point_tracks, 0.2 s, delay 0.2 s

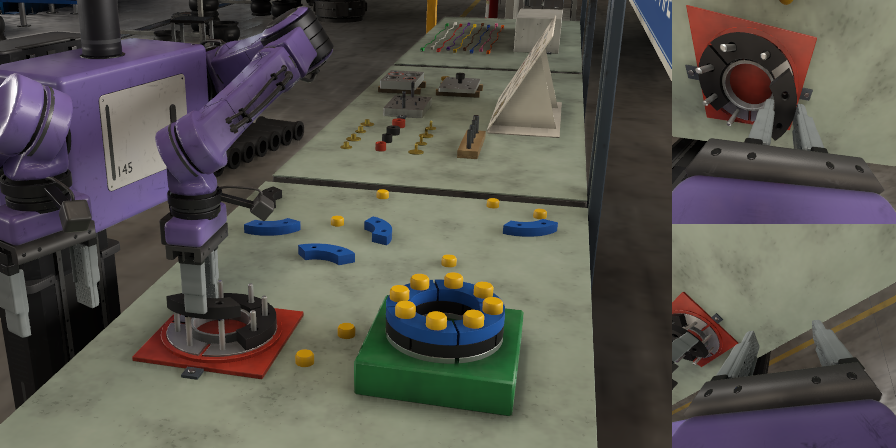R -306 91 911, 0 93 36, -62 29 -73, 76. L -181 99 1132, 0 93 36, -24 35 -91, 29. Base. Camera 595, 0 -93 -36
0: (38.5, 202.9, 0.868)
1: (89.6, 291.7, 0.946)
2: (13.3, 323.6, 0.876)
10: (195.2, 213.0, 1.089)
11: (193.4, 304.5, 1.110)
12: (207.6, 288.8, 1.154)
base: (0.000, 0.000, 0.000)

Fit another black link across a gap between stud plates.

0: (38.3, 202.8, 0.868)
1: (89.6, 291.7, 0.947)
2: (13.3, 323.5, 0.876)
10: (195.8, 221.2, 1.091)
11: (195.9, 310.8, 1.116)
12: (207.2, 297.8, 1.153)
